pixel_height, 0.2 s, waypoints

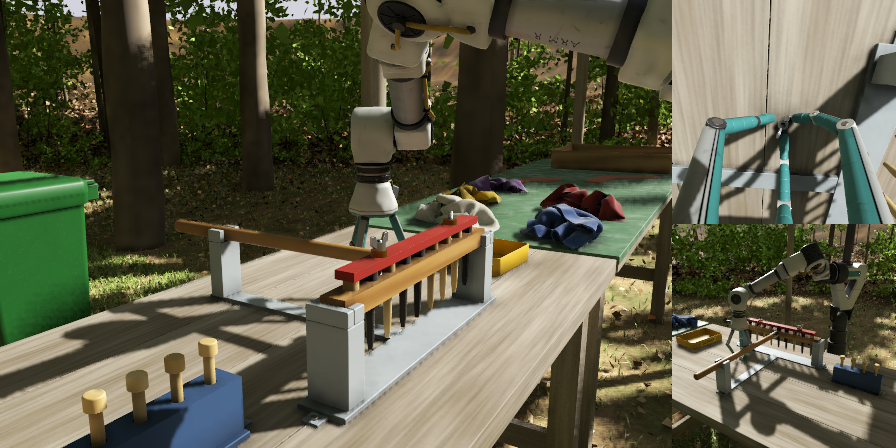R 64 350 1025, 1 100 1, 51 0 -86, 30, tips 0 -22 199, 18 11 199, -19 11 199. Base. Camera 369, 0 21 98, 100 1 0

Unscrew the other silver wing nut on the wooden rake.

R373278043500500500505t500499500i503502500m498501500 B500500500
